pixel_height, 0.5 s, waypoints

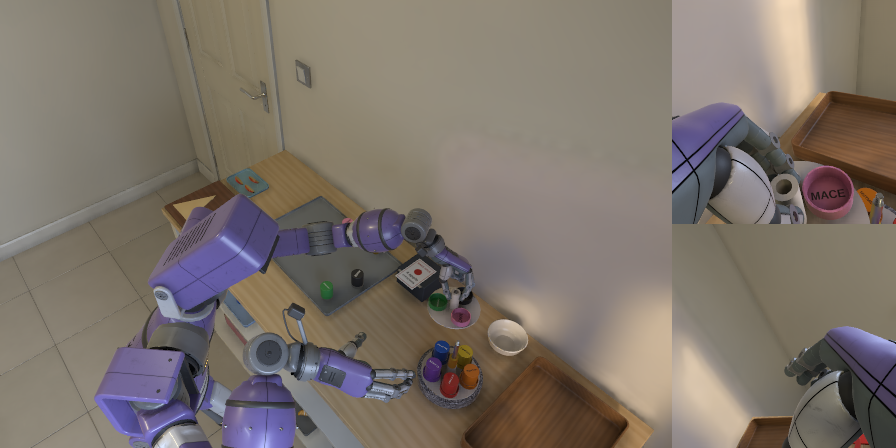R 71 808 488, 66 49 57, 67 -4 -74, 96, tips 15 -12 123, 21 106 124, 4 106 125, -13 107 122. L 296 1065 827, 2 92 -40, -100 3 1, 16, tips 14 -31 124, 24 -61 125, 7 -62 125, -11 -43 56. Base. Camera 1324, -1 69 72, 100 2 0

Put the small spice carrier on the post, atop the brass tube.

R383356517 L461327249503500503485t502484495i499504499m499511495r500500500
